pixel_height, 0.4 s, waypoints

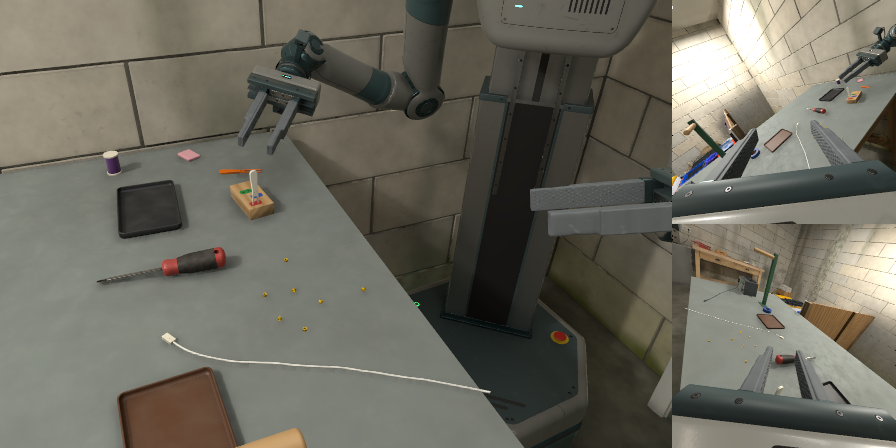R -131 423 869, -27 30 -91, -96 -19 22, 41. L 231 316 493, -98 18 12, 17 32 93, 97. Camera 583, 1 56 83, 100 -1 0

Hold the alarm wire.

R267173141504505495488 L545221252458550500493
